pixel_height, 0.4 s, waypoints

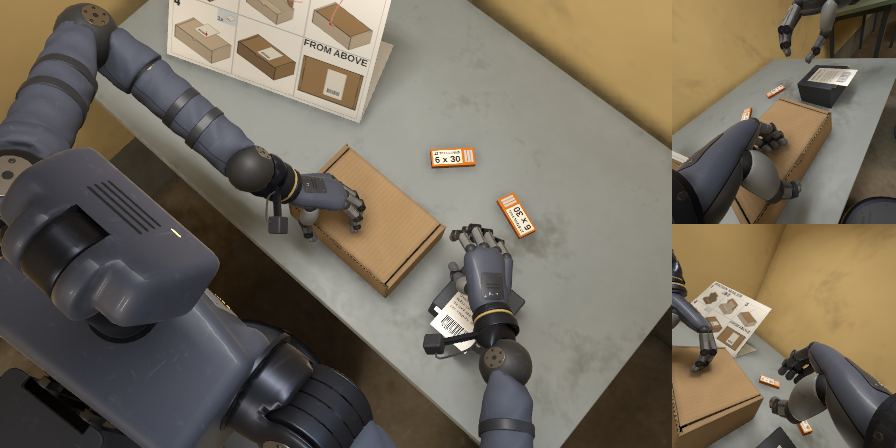R 196 1157 354, -21 81 56, 11 -55 83, 34, tips 15 23 124, 21 71 125, 4 72 126, -12 71 122, -27 74 109. L -5 1239 420, 11 95 -28, -96 3 -27, 57, tips 15 -13 125, 21 -83 125, 4 -86 125, -13 -87 122, -28 -88 109. Base. Camera 1332, 0 94 33, 100 0 0

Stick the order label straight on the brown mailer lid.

R464283193523509492501t500500500i500500500m500500500r500500500l500500500 L328227121498501510507t500506500i500497500m500500500r500499500l500499500 B500500500
